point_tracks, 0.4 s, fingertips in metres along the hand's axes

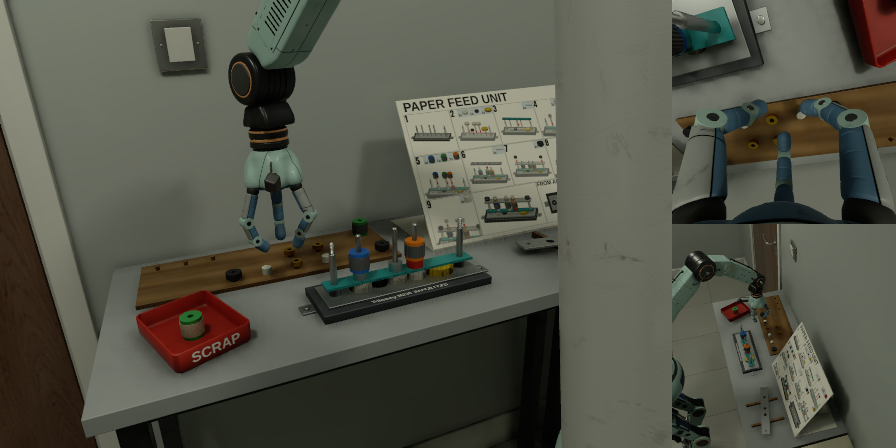R -90 23 769, 7 94 33, -92 -7 38, 44, tips 0 -30 146, 26 15 146, -26 15 146. Base. Camera 357, -7 -94 -34
0: (271.3, 165.2, 0.729)
1: (297.0, 238.9, 0.757)
2: (262.8, 235.8, 0.782)
3 thumb: (0.000, -0.030, 0.146)
4 index: (0.026, 0.015, 0.146)
5 middle: (-0.026, 0.015, 0.146)
base: (0.000, 0.000, 0.000)

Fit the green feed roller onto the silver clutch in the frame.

0: (313.8, 153.3, 0.804)
1: (334.7, 221.5, 0.829)
2: (304.3, 217.5, 0.860)
5 middle: (-0.026, 0.016, 0.146)
